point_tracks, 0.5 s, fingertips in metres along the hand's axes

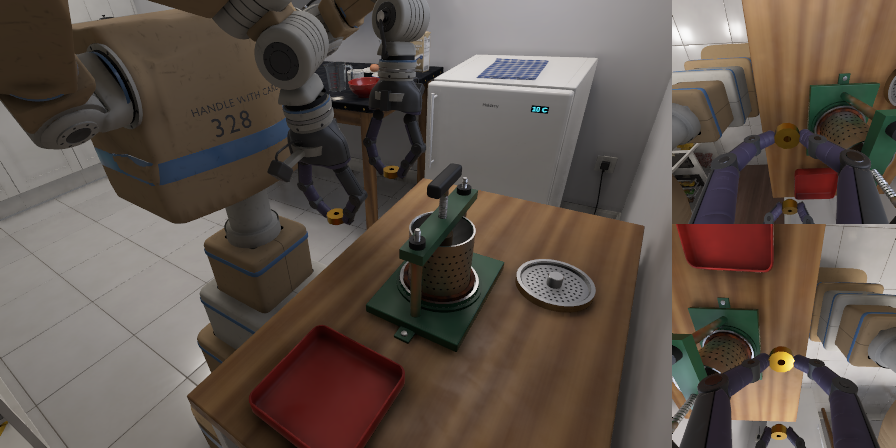R -2 -18 580, 19 74 65, -80 -26 54, 23, tips 0 -23 146, 0 17 146. L 96 -100 687, -1 91 42, 80 26 -54, 23, tips 0 24 146, 0 -16 146. Base. Camera 459, -9 -83 -54
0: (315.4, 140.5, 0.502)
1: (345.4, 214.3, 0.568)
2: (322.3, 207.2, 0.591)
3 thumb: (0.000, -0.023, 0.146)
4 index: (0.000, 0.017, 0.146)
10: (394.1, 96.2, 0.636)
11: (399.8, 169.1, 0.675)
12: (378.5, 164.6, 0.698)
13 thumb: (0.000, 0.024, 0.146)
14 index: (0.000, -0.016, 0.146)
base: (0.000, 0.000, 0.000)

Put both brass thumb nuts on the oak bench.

0: (323.5, 216.1, 0.567)
1: (345.6, 272.9, 0.637)
2: (331.7, 267.1, 0.653)
3 thumb: (0.000, -0.012, 0.142)
4 index: (0.000, -0.002, 0.139)
10: (393.7, 161.7, 0.702)
11: (395.2, 223.6, 0.745)
12: (382.3, 219.7, 0.761)
13 thumb: (0.000, 0.010, 0.141)
14 index: (0.000, 0.003, 0.138)
